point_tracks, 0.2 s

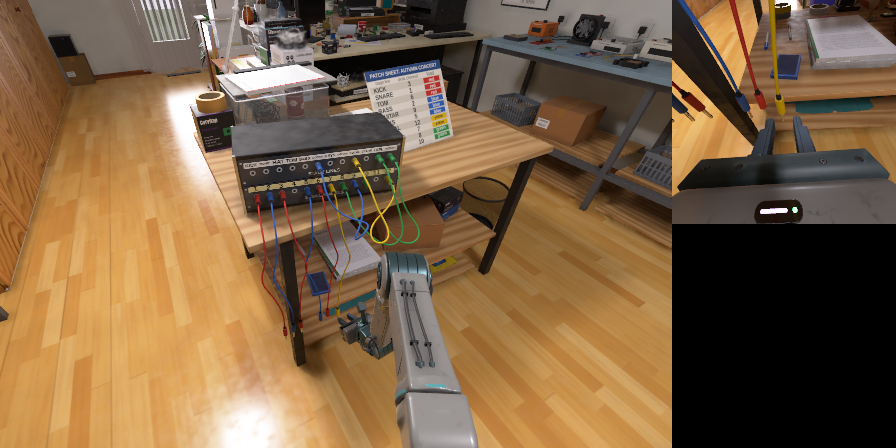R 32 329 1141, -43 -5 90, 87 -31 39, 26. Base. Head -11 39. Camera 1316, 0 -78 -63
0: (361.6, 329.9, 1.033)
1: (338.7, 321.0, 1.132)
2: (349.9, 315.4, 1.150)
base: (0.000, 0.000, 0.000)
head: (-0.190, 0.680)

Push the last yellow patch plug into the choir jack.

0: (361.7, 330.1, 1.033)
1: (338.7, 320.9, 1.132)
2: (350.0, 315.3, 1.150)
